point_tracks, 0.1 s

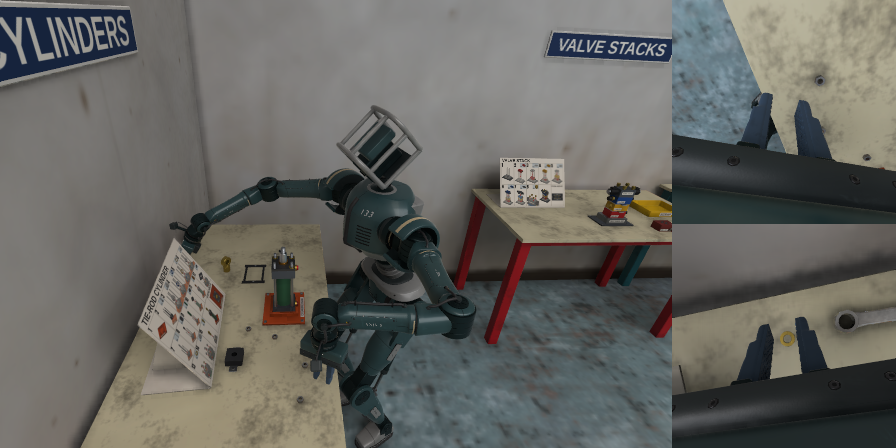R -644 152 1541, -56 75 35, -11 -48 87, 25. L -34 392 973, -5 87 49, -91 -24 34, 25. Base. Camera 967, 5 -87 -48
0: (190.1, 238.5, 1.500)
1: (176.2, 263.3, 1.522)
2: (178.9, 257.1, 1.561)
10: (323.4, 341.3, 0.914)
11: (314.2, 371.5, 0.980)
12: (329.8, 378.0, 0.965)
base: (0.000, 0.000, 0.000)

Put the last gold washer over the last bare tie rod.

0: (190.2, 240.3, 1.501)
1: (175.9, 265.8, 1.518)
2: (179.4, 258.0, 1.567)
10: (323.4, 341.3, 0.914)
11: (314.1, 371.5, 0.980)
12: (329.8, 378.0, 0.965)
